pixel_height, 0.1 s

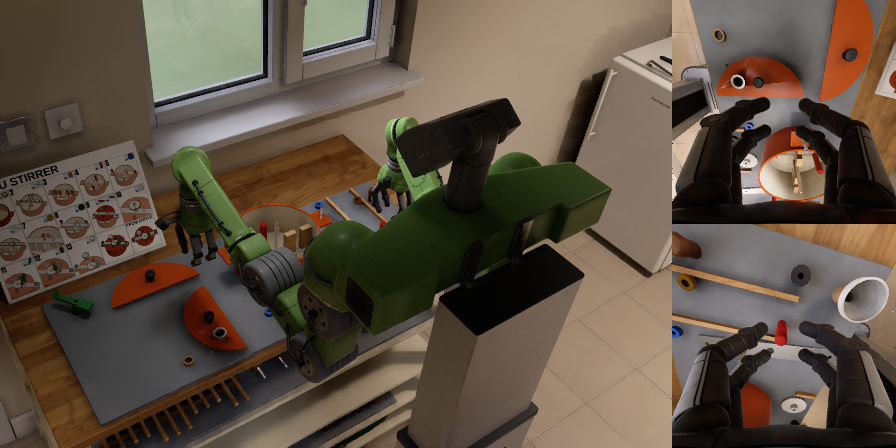R 236 1245 1508, -1 100 0, 76 1 -65, 34, tips 18 -25 147, 18 25 147, -18 25 147, -18 -25 147. L -247 1163 1216, -1 100 0, -57 -1 82, 31, tips 18 23 146, 18 -23 147, -18 -23 147, -18 23 147. Base. Camera 1367, 4 65 76, 100 -7 0

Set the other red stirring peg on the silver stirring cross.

R388208117499500499499t500500500i500500500m500500500r500500500 L194251199499500499501i500500499m500500500r500500500 B502500500
